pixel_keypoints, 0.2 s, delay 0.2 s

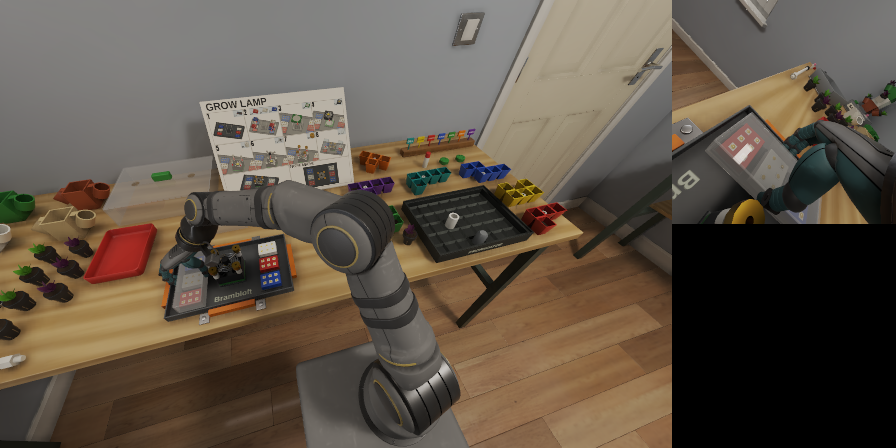R -345 127 588, -1 67 74, -96 20 -19, 52, tips 12 6 104, 17 70 105, 3 70 104. Base. Camera 549, 0 -67 -74

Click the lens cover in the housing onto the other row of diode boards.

R329531500367573497341581502t502520498i500488499m500494500 B500500500
